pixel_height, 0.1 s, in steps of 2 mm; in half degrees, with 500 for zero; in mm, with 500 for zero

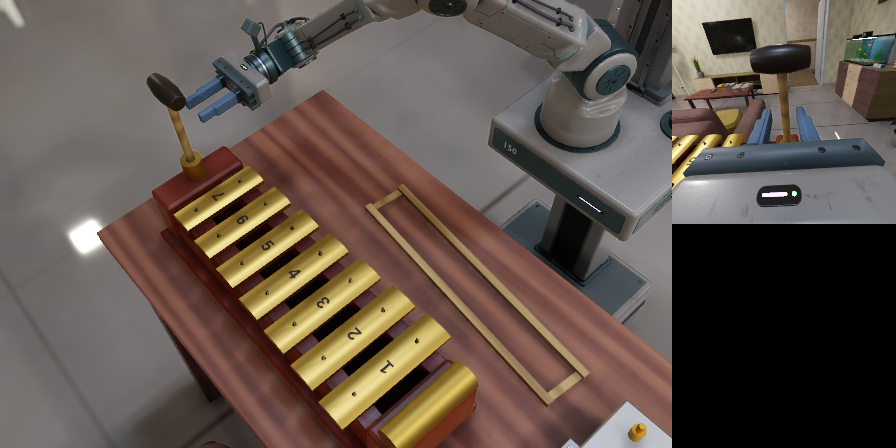R -301 840 877, -77 5 -64, -64 -1 77, 34. Camera 1970, -6 81 59, 100 7 0

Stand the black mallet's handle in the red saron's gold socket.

R212088575500500500500
